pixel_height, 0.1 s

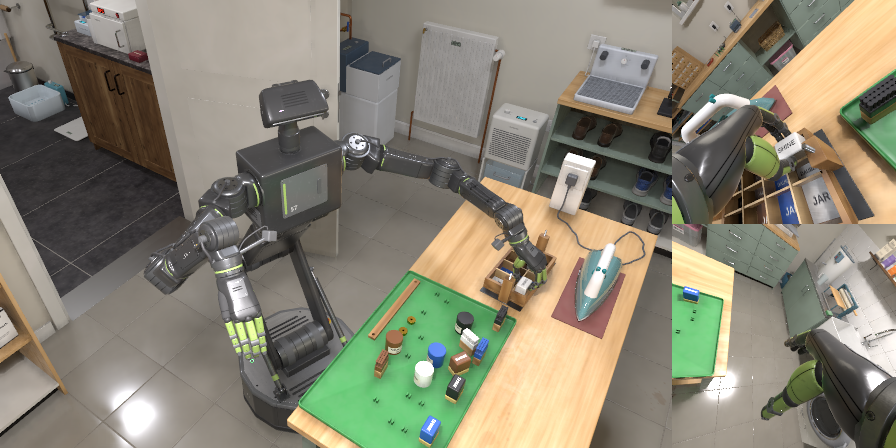R -178 906 731, 0 100 0, 43 0 -90, 96, tips 15 -12 123, 21 106 124, 4 106 125, -13 107 122, -28 104 102. L 585 1185 1143, 1 100 0, -78 0 62, 29, tips 15 -24 124, 24 -68 125, 6 -69 125, -10 -43 56, -22 -42 50. Base. Camera 1256, 0 64 77, 100 0 0

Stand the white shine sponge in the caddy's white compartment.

R250329350t500500500 L524281071500500500504t499503500i500497500m500497500r500500500l501501501 B500500500
